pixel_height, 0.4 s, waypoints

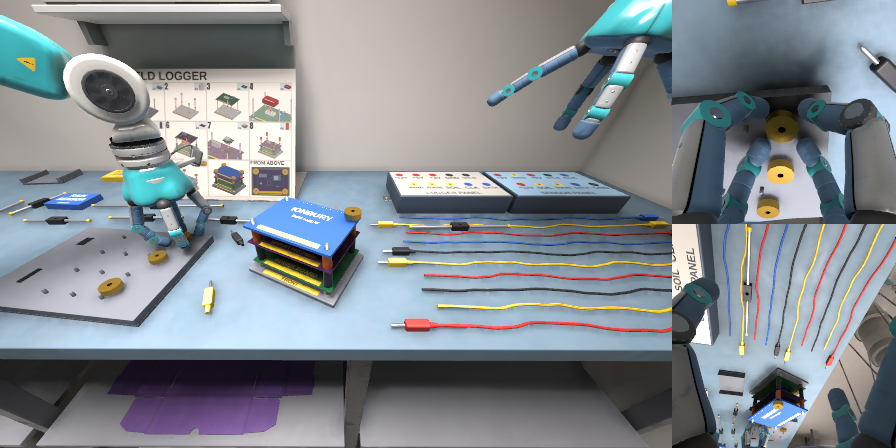R 301 57 307, -15 99 -2, -56 -10 -82, 116, tips 0 -65 123, 96 0 109, 0 65 123, -96 0 109. L -264 233 307, -1 100 0, 83 1 55, 34, tips 0 23 123, 24 0 123, 0 -24 123, -23 0 123. Base. Head 0 34. Camera 262, 0 57 82, 100 0 0

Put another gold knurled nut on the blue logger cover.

R571124205500500500499i500500500m500500500r500500500 L182234028500500500488t500494500i494500500m500506500r509500500 B500500500
